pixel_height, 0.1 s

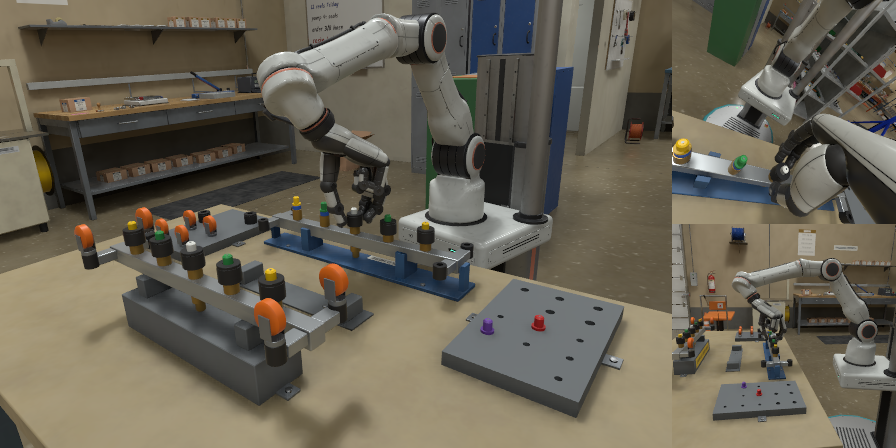R 21 297 892, 0 100 -1, 85 0 52, 33, tips 22 40 176, 34 94 179, 9 94 178, -14 61 81, -31 59 73. Base. Camera 402, -2 33 94, 100 5 0

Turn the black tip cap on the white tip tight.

R353214105501457500501t500499500i500502500m500501500r500497505l500500504 B500500500
